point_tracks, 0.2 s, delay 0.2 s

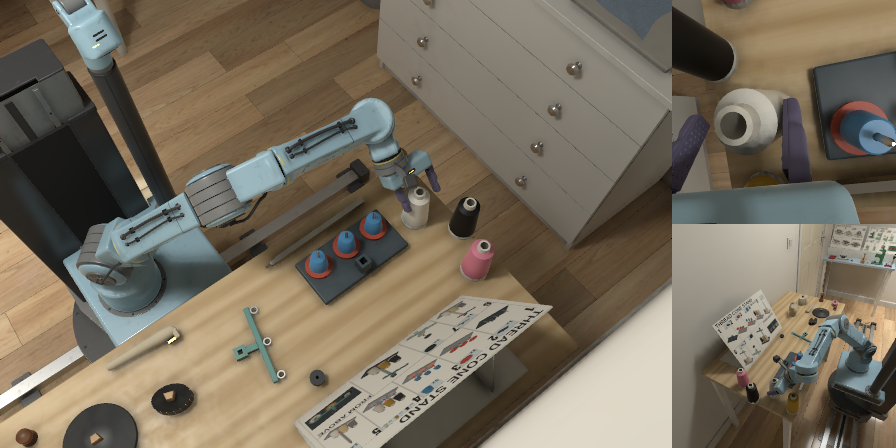R 149 -39 1312, 41 81 42, -79 54 -28, 68. Base. Camera 1228, -1 -47 -88
0: (385.7, 153.9, 1.262)
1: (423.6, 192.5, 1.325)
2: (391.3, 215.3, 1.300)
base: (0.000, 0.000, 0.000)

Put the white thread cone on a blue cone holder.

0: (385.8, 153.9, 1.262)
1: (416.1, 197.8, 1.319)
2: (399.0, 209.9, 1.306)
